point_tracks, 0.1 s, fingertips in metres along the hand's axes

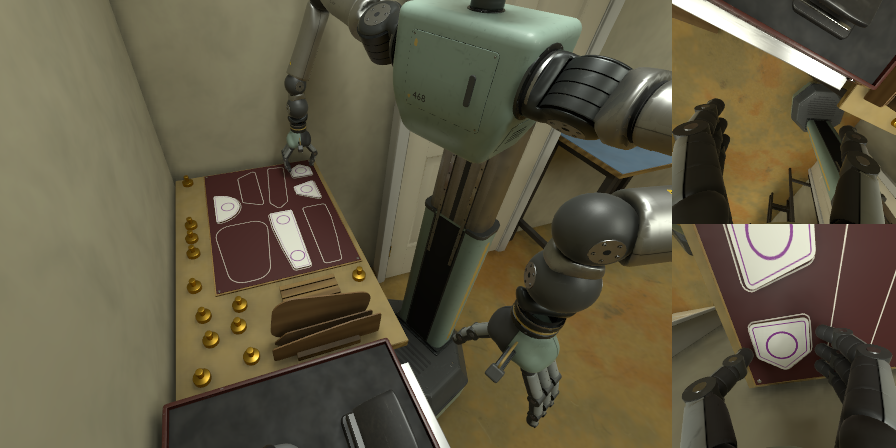R -142 -237 1409, -3 74 67, -97 13 -19, 72, tips 0 -46 145, 23 44 147, 0 44 147, -23 45 146. L 262 236 577, -1 73 68, -63 -53 57, 126, tips 0 76 145, 23 -74 147, 0 -74 147, -23 -74 147. Base. Camera 1676, 2 -74 -67
0: (297.7, 135.2, 1.329)
1: (310.5, 161.6, 1.418)
2: (287.2, 164.0, 1.401)
3 thumb: (0.000, -0.046, 0.145)
4 index: (0.023, 0.044, 0.147)
5 middle: (0.000, 0.044, 0.147)
6 ring: (-0.023, 0.045, 0.146)
10: (524.7, 329.9, 0.496)
11: (459.8, 337.2, 0.619)
12: (540.6, 406.7, 0.536)
13 thumb: (0.000, 0.076, 0.145)
14 index: (0.023, -0.074, 0.147)
15 middle: (0.000, -0.074, 0.147)
16 ring: (-0.023, -0.074, 0.147)
base: (0.000, 0.000, 0.000)

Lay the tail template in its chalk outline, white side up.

0: (297.5, 131.4, 1.319)
1: (310.5, 158.1, 1.408)
2: (286.9, 160.5, 1.391)
10: (525.1, 330.2, 0.496)
11: (460.0, 337.4, 0.618)
12: (540.8, 406.9, 0.536)
